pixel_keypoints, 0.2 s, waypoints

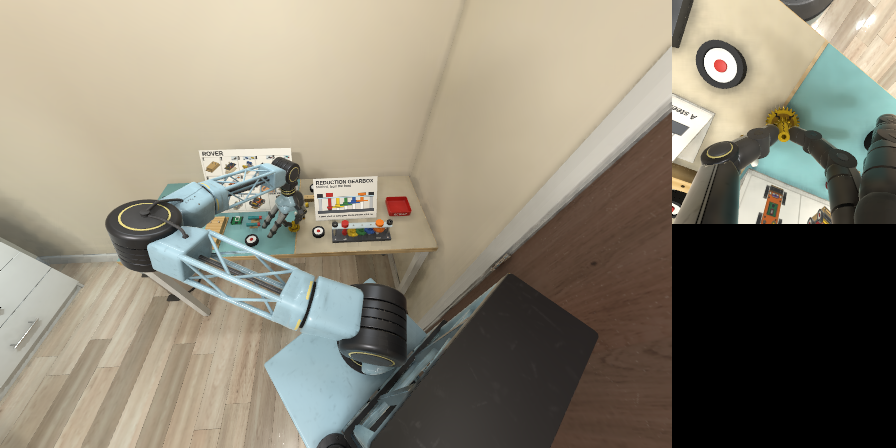R -197 -10 1025, -4 67 74, -84 38 -39, 9, tips 0 -18 175, 30 120 162, 0 14 177, -30 121 160. Base. Camera 1634, 0 -64 -77

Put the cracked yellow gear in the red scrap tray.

R458460491462490489459491494t500513495i500492506m500481492r500492506 B500500500
